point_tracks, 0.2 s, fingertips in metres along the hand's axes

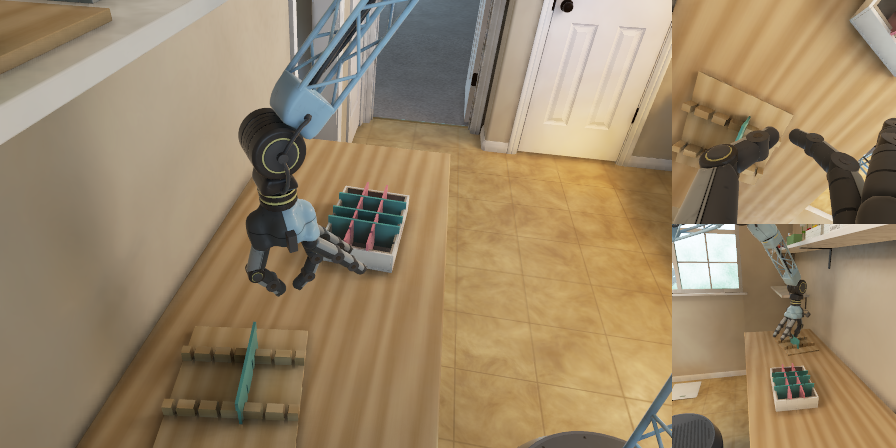R -84 103 902, 3 79 61, 93 -25 27, 12, tips 0 -19 175, 30 124 158, 0 17 178, -30 125 156. Base. Camera 757, 2 -80 -60
0: (281.2, 227.7, 0.829)
1: (279.0, 283.3, 0.897)
2: (296.3, 278.3, 0.906)
3 thumb: (0.000, -0.019, 0.175)
4 index: (0.030, 0.124, 0.158)
5 middle: (0.000, 0.017, 0.178)
6 ring: (-0.030, 0.125, 0.156)
base: (0.000, 0.000, 0.000)

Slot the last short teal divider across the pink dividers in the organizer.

0: (261.6, 247.8, 0.791)
1: (260.4, 303.6, 0.861)
2: (279.3, 300.3, 0.866)
3 thumb: (0.000, -0.018, 0.175)
4 index: (0.030, 0.125, 0.157)
